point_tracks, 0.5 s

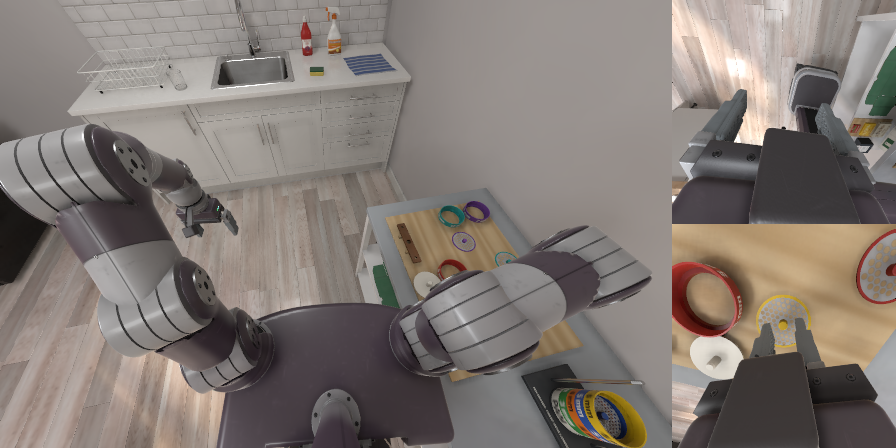R 455 255 719, 16 43 89, 64 64 -43, 30. L -357 20 674, 0 55 83, 100 -5 3, 94. Base. Camera 804, 0 -55 -83
0: (494.1, 297.4, 0.613)
1: (469.6, 296.3, 0.730)
2: (483.7, 308.7, 0.709)
10: (195.7, 204.8, 0.575)
11: (235.5, 228.7, 0.676)
12: (197.0, 230.6, 0.673)
base: (0.000, 0.000, 0.000)

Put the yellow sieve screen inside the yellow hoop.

0: (487.1, 298.8, 0.637)
1: (464.4, 297.5, 0.754)
2: (478.0, 309.5, 0.733)
10: (195.7, 204.8, 0.574)
11: (235.5, 228.6, 0.676)
12: (197.1, 230.6, 0.672)
